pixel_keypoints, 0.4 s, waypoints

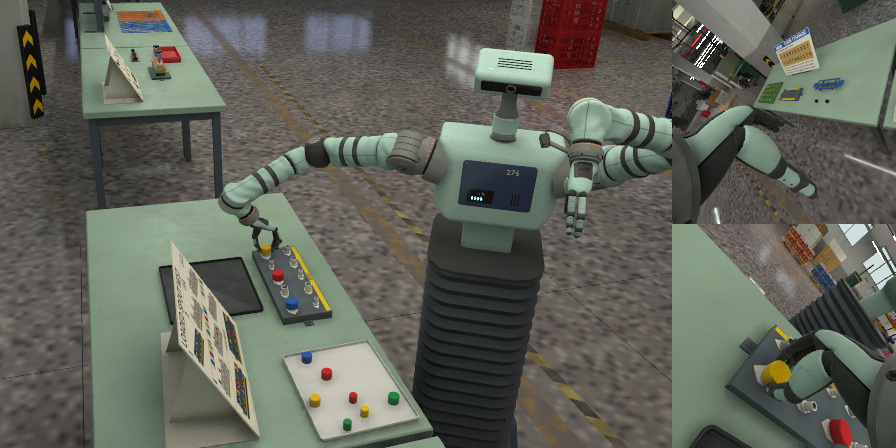R -213 72 2104, -5 89 44, 96 -8 26, 27, tips 12 18 104, 19 57 105, 3 57 104. L 456 -8 1348, -4 90 44, 20 -43 88, 81, tips 13 10 103, 18 -89 104, 3 -90 105. Base. Camera 1056, 4 -89 -44

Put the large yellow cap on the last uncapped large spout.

R430483500426533507433538493t502516496i499491498m500495499 L743407500 B500500500
